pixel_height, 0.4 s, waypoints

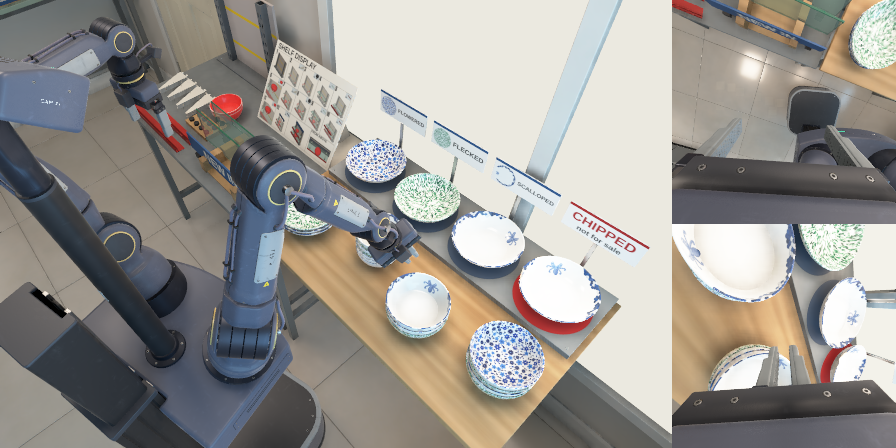R 131 934 650, 46 86 22, 77 -51 38, 13. L -491 701 906, 0 100 0, 83 0 -56, 110. Base. Camera 1084, -4 78 63, 100 5 0

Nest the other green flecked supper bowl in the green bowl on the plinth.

R351240143497488504500 L150122383500500500500 B500500500
